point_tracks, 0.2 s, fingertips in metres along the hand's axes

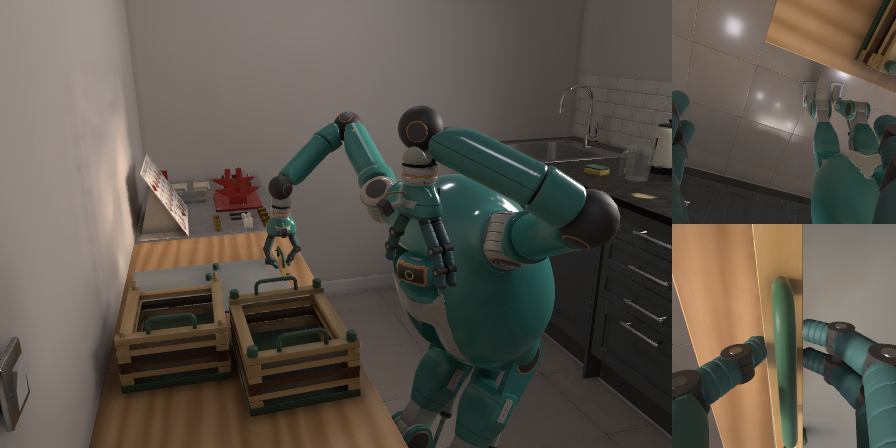R -167 116 1816, -1 95 30, -97 7 -25, 20, tips 0 -19 145, 12 18 146, -12 18 146. L 139 70 1015, 2 95 31, -52 -25 81, 126, tips 0 75 145, 12 -74 147, -12 -74 147. Base. Camera 1552, -2 -95 -31
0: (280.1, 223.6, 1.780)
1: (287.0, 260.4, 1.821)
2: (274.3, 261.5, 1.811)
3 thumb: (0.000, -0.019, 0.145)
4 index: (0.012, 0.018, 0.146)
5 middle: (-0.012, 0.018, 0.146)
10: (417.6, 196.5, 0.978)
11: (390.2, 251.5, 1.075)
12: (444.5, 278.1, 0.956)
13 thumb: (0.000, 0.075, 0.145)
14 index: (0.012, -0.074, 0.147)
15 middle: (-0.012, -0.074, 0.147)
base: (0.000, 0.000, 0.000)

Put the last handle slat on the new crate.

0: (279.9, 221.9, 1.778)
1: (284.7, 259.0, 1.817)
2: (276.6, 259.7, 1.811)
3 thumb: (0.000, 0.009, 0.131)
4 index: (0.012, -0.004, 0.137)
5 middle: (-0.012, -0.005, 0.136)
10: (417.6, 196.6, 0.978)
11: (390.2, 251.6, 1.075)
12: (444.4, 278.2, 0.956)
